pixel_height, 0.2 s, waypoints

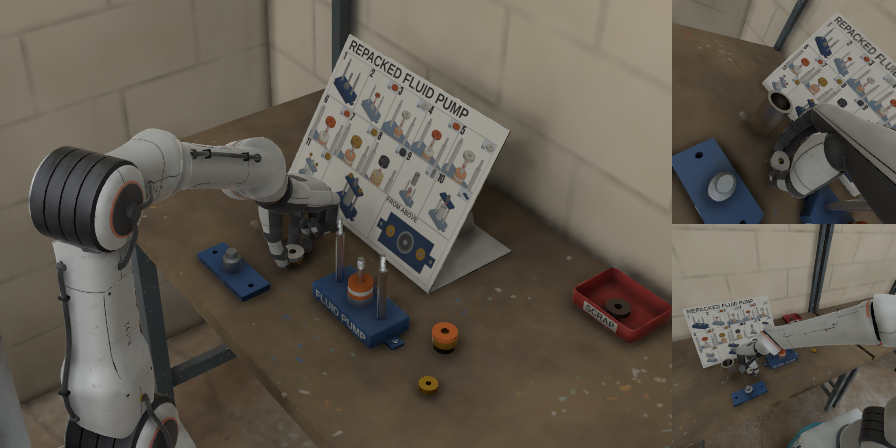R -75 1075 1352, 1 100 2, 50 -2 87, 33, tips 21 37 177, 34 90 178, 9 93 178, -14 57 94, -30 55 85. Base. Camera 1104, 0 60 80, 100 0 0

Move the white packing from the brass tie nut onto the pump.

R291248028500500500483t501511497i499498498m500494499r500501497l500500497 B500500500
